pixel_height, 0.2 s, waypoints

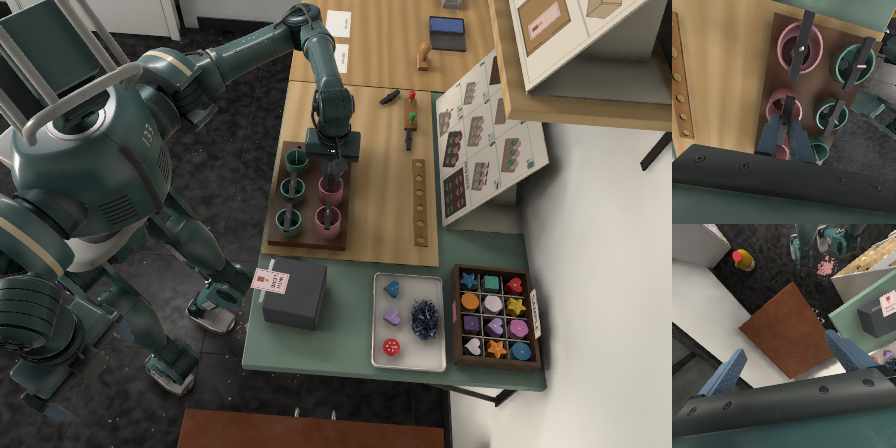R -299 715 208, 0 100 0, 48 0 88, 110. L 26 911 715, 0 100 1, -100 0 7, 16. Base. Camera 1031, 3 84 54, 100 -4 0

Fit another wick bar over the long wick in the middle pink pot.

R094372317 L330175113500500500494 B500500500
